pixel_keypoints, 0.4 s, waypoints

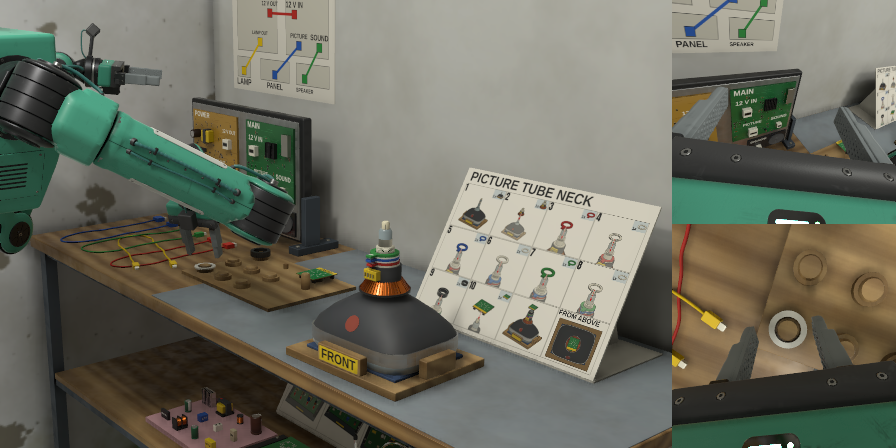R -281 54 2137, 11 84 53, 93 10 -36, 56. L -403 -328 2246, 99 7 15, 13 26 -96, 110. Base. Camera 637, 0 -97 -25

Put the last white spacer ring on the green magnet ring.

R359484504354553503385558503 L265273500319286500321275500 B500500500
